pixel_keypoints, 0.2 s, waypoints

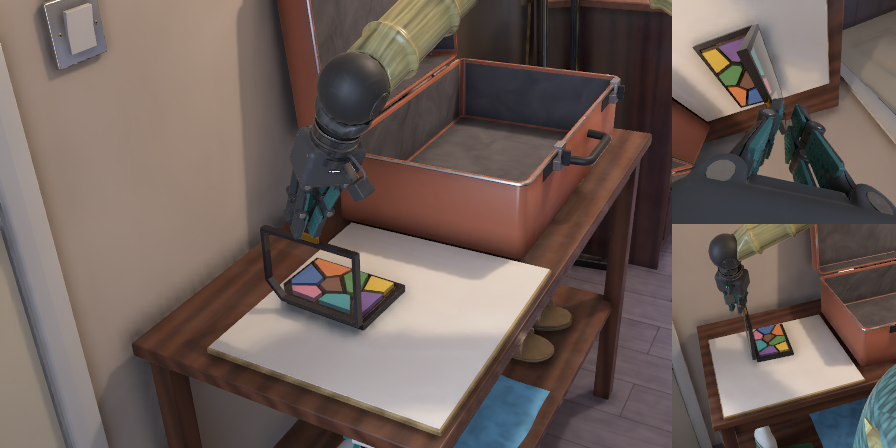R -45 -10 1160, -28 67 69, -90 7 -43, 14. Camera 748, -7 -87 -48

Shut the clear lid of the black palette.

R492438488473526489452529486
